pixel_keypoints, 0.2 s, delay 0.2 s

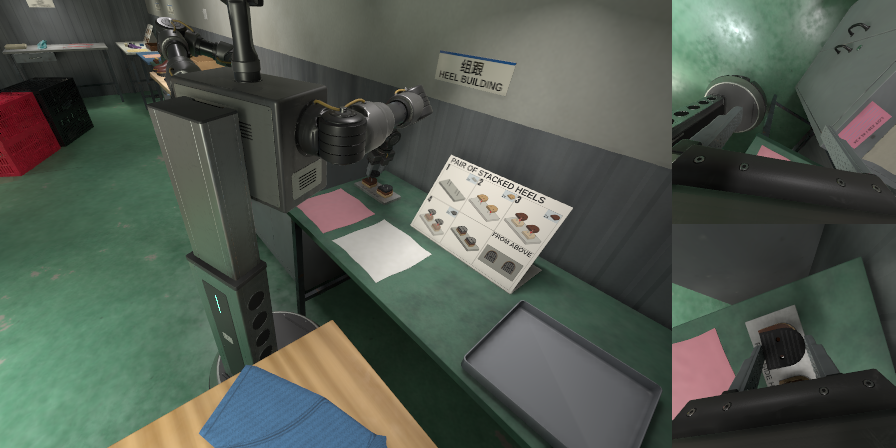R 175 -238 1424, -18 58 79, 88 -27 40, 56. L -363 -383 1333, -3 81 59, 57 -47 68, 110. Base. Camera 723, 3 -81 -59

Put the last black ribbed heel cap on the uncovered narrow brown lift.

R544389502530423501540418500 L410321500 B500500500
